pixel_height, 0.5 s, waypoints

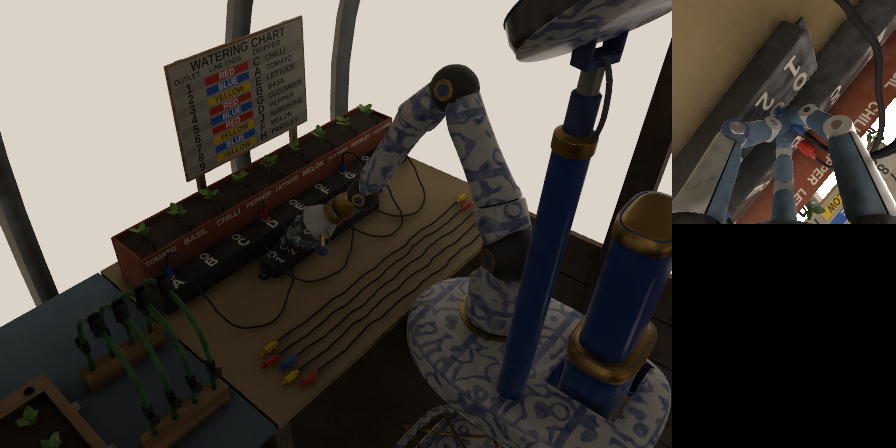R -131 977 1183, -72 67 16, -61 -73 30, 0, tips 0 -1 143, 11 4 147, -10 6 146. Base. Camera 1037, -1 62 79, 100 1 0

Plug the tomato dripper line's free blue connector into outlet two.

R289240060500500498499t500488502i499502498m500500498 B500500500
